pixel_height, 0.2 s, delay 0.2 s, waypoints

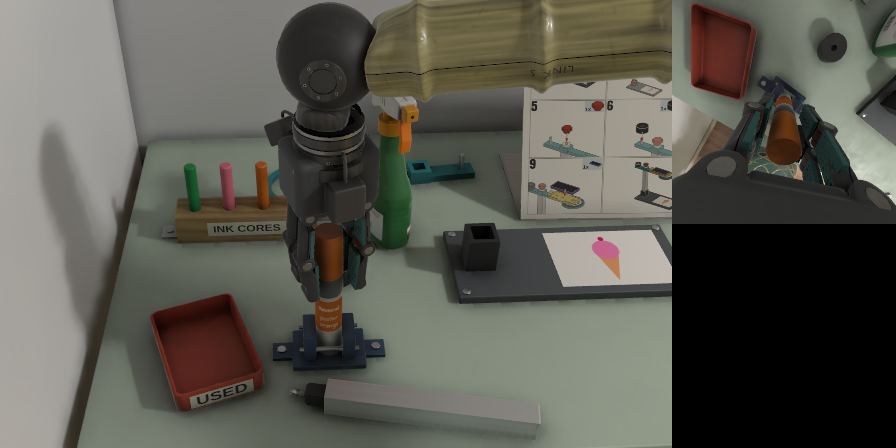R -7 540 614, -1 100 1, 92 0 38, 36. Camera 663, 0 62 78, 100 0 0

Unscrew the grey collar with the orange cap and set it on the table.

R328266122498598500500
